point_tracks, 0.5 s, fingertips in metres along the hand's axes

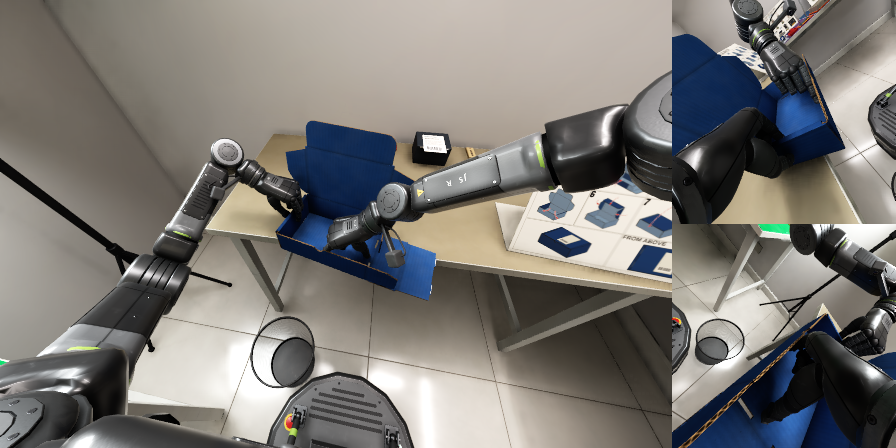R 21 79 573, 2 54 84, -100 0 3, 72, tips 15 -12 123, 15 105 124, 6 44 75, -10 40 66, -22 40 59. L -114 -18 624, 24 67 71, -95 1 31, 1, tips 14 -34 124, 17 -54 125, 7 -46 63, -10 -43 56, -22 -41 51. Base. Head 10 43. Camera 1310, -2 -65 -76
0: (343.6, 229.7, 0.472)
1: (361.0, 253.9, 0.572)
2: (325.2, 253.8, 0.574)
3 thumb: (0.015, -0.012, 0.123)
4 index: (0.015, 0.105, 0.124)
5 middle: (0.006, 0.044, 0.075)
6 ring: (-0.010, 0.040, 0.066)
7 little: (-0.022, 0.040, 0.059)
10: (275.7, 182.5, 0.539)
11: (290.8, 216.8, 0.627)
12: (297.4, 216.6, 0.621)
13 thumb: (0.014, -0.034, 0.124)
14 index: (0.017, -0.054, 0.125)
15 middle: (0.007, -0.046, 0.063)
16 ring: (-0.010, -0.043, 0.056)
17 little: (-0.022, -0.041, 0.051)
base: (0.000, 0.000, 0.000)
head: (0.174, 0.758)

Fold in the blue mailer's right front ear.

0: (350.2, 211.0, 0.445)
1: (365.0, 244.8, 0.540)
2: (328.5, 235.6, 0.552)
3 thumb: (0.016, -0.011, 0.123)
5 middle: (0.006, 0.044, 0.074)
7 little: (-0.021, 0.040, 0.059)
10: (275.6, 182.4, 0.539)
11: (290.8, 216.7, 0.627)
12: (297.2, 216.5, 0.621)
13 thumb: (0.019, -0.045, 0.121)
14 index: (0.018, -0.046, 0.121)
17 little: (-0.021, -0.041, 0.051)
head: (0.176, 0.758)
